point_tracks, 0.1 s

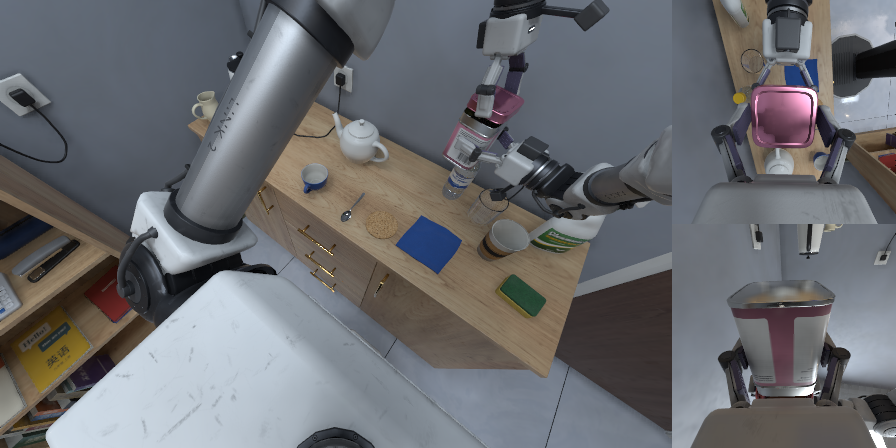R 292 -192 531, -65 -65 38, -76 57 -32, 73. L 300 -225 461, 23 71 67, -76 56 -33, 81. Camera 673, 0 -50 -87
0: (524.5, 164.8, 0.485)
1: (483.8, 123.6, 0.546)
2: (458.5, 143.1, 0.516)
10: (513.1, 21.4, 0.381)
11: (481.4, 113.3, 0.445)
12: (511.0, 91.7, 0.478)

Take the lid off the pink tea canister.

0: (524.7, 164.7, 0.484)
1: (482.4, 124.6, 0.543)
2: (460.6, 141.4, 0.517)
10: (514.6, 17.6, 0.376)
11: (485.8, 108.7, 0.444)
12: (509.7, 91.2, 0.470)
